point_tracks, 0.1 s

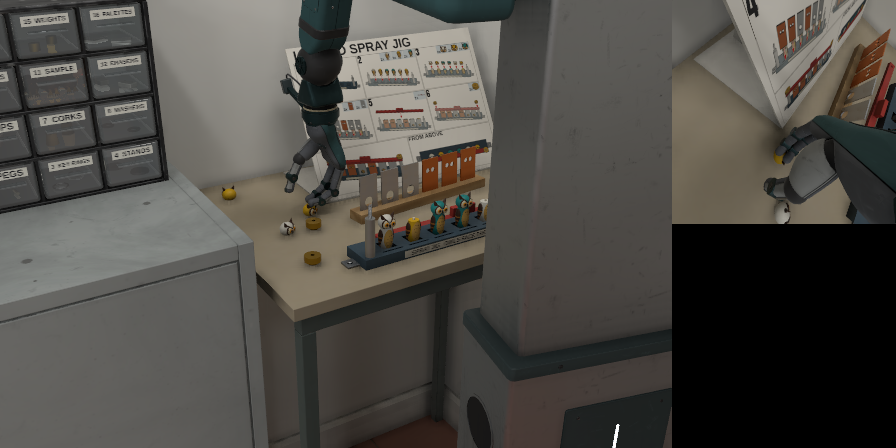R -61 -57 1334, -54 83 14, 75 41 52, 34, tips 15 22 124, 24 71 125, 6 70 125. Base. Camera 551, -2 -91 -42
0: (337.4, 135.0, 1.317)
1: (289.5, 184.8, 1.320)
2: (312.5, 197.6, 1.348)
3: (0.015, 0.022, 0.124)
4: (0.024, 0.071, 0.125)
5: (0.006, 0.070, 0.125)
base: (0.000, 0.000, 0.000)

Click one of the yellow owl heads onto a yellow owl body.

0: (338.2, 131.7, 1.309)
1: (287.5, 179.5, 1.318)
2: (312.8, 194.1, 1.345)
3: (0.015, 0.023, 0.124)
4: (0.024, 0.076, 0.126)
5: (0.007, 0.075, 0.127)
